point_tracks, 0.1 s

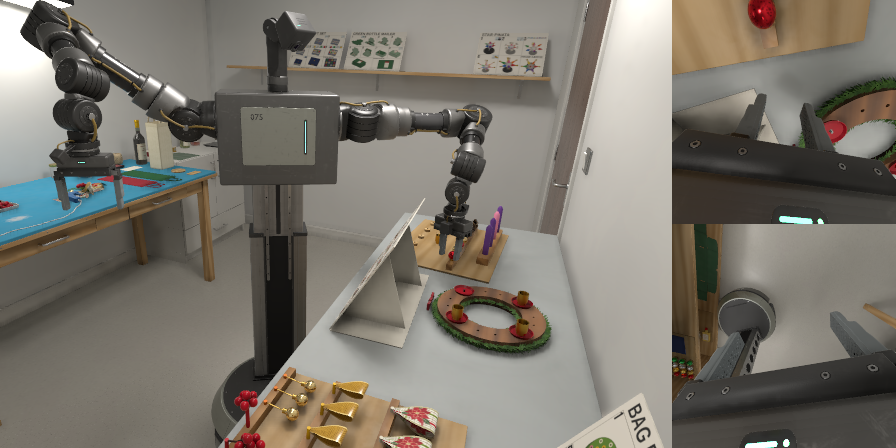R -583 -48 1021, -3 94 35, -99 3 -16, 110. L 361 95 1356, -3 94 35, 63 29 -72, 44. Base. Camera 645, 3 -94 -35
0: (83.7, 153.5, 0.979)
1: (121.4, 202.6, 1.032)
2: (63.0, 203.6, 1.011)
10: (453.0, 217.2, 1.314)
11: (456.7, 256.1, 1.333)
12: (440.1, 249.3, 1.379)
base: (0.000, 0.000, 0.000)

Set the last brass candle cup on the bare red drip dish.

0: (83.6, 153.5, 0.979)
1: (121.2, 202.6, 1.032)
2: (62.8, 203.7, 1.011)
10: (451.3, 211.5, 1.366)
11: (455.5, 248.5, 1.389)
12: (437.8, 243.0, 1.428)
